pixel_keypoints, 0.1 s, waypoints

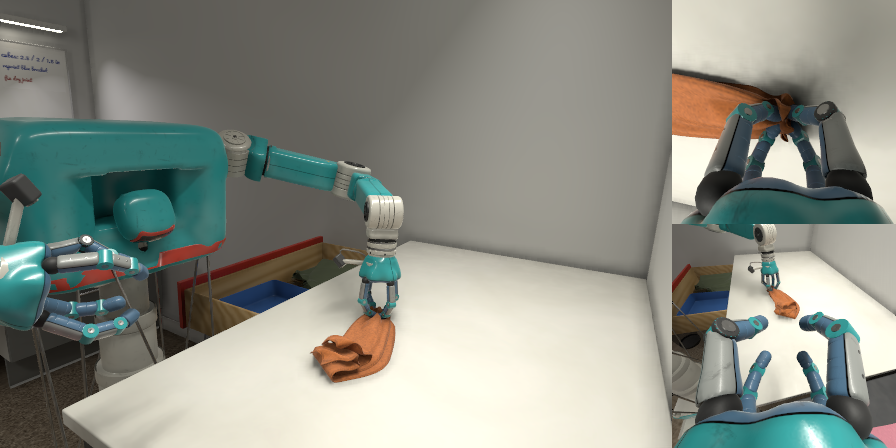R -230 70 454, 70 15 70, 33 80 -50, 50, tips 0 -32 123, 31 0 123, 0 31 123, -31 0 124. L 87 188 871, -4 99 12, -51 -12 85, 9, tips 0 12 120, 10 0 119, 0 -10 119, -10 0 119. Base. Camera 1177, 2 -98 -21

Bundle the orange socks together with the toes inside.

R150587500287557498292636503t500500500i499500500m500500500r501500500 L544547498538629495544633504t500489495i485500493m500516491r516500492 B500500500
